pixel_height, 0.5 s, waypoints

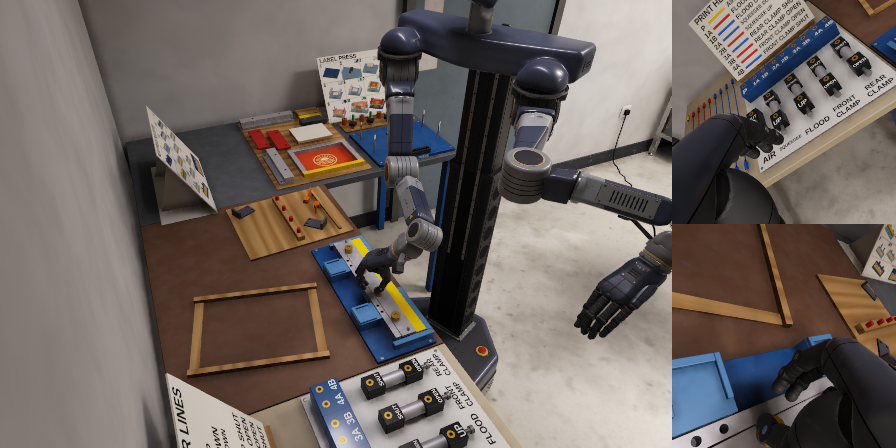R 94 945 972, -2 100 -1, -90 -1 43, 24, tips 25 33 122, 24 72 125, 6 73 125, -10 41 64, -21 39 59. L 528 740 676, 0 100 1, 91 0 41, 96, tips 15 12 123, 21 -106 124, 4 -106 125, -13 -107 122, -28 -104 102. Base. Camera 1014, -1 60 80, 100 1 0

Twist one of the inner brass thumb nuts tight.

R375283075501498498513t490488503i500500500m500501500r500499502l501500500 L603314273500500500500 B500500501
